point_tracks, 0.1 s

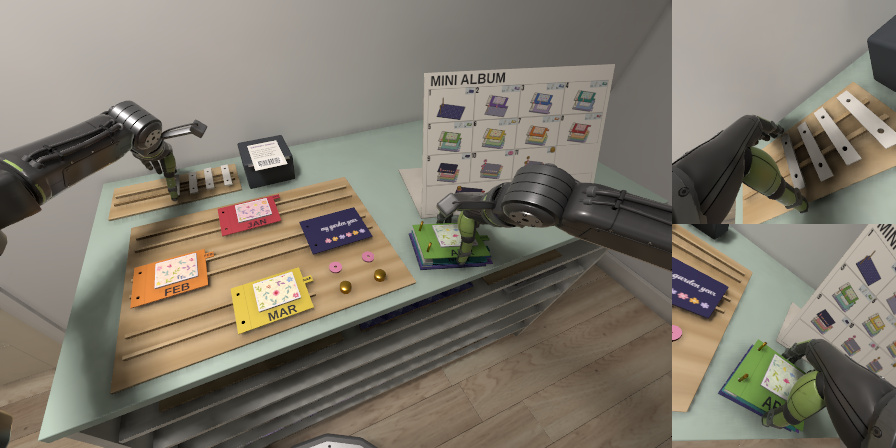R 233 28 583, 0 70 71, -6 -71 70, 86, tips 15 -2 125, 24 98 126, 6 98 125, -10 42 56, -22 42 51. L -403 -104 722, -9 72 68, 42 65 -63, 96, tips 15 12 123, 21 -105 125, 4 -106 125, -12 -107 122, -27 -101 104. Base. Head 6 46. Camera 1275, 0 -70 -72
0: (472.2, 189.8, 0.497)
1: (461.9, 258.1, 0.546)
2: (443.6, 218.3, 0.620)
3: (0.015, -0.002, 0.125)
4: (0.024, 0.098, 0.126)
5: (0.006, 0.098, 0.125)
6: (-0.010, 0.042, 0.056)
7: (-0.022, 0.042, 0.051)
10: (155.7, 135.8, 0.640)
11: (173.3, 194.8, 0.686)
12: (169.9, 168.4, 0.759)
13: (0.015, 0.012, 0.123)
14: (0.021, -0.105, 0.125)
15: (0.004, -0.106, 0.125)
16: (-0.012, -0.107, 0.122)
17: (-0.027, -0.101, 0.104)
base: (0.000, 0.000, 0.000)
head: (0.100, 0.799)

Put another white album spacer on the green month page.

0: (471.3, 192.3, 0.501)
1: (459.7, 256.7, 0.555)
2: (444.1, 222.7, 0.618)
3: (0.015, 0.009, 0.126)
4: (0.023, 0.091, 0.127)
5: (0.006, 0.093, 0.125)
6: (-0.010, 0.041, 0.057)
10: (156.9, 138.4, 0.645)
11: (174.2, 196.8, 0.690)
12: (170.9, 170.6, 0.764)
13: (0.015, 0.013, 0.122)
14: (0.021, -0.107, 0.124)
16: (-0.012, -0.106, 0.122)
17: (-0.028, -0.104, 0.102)
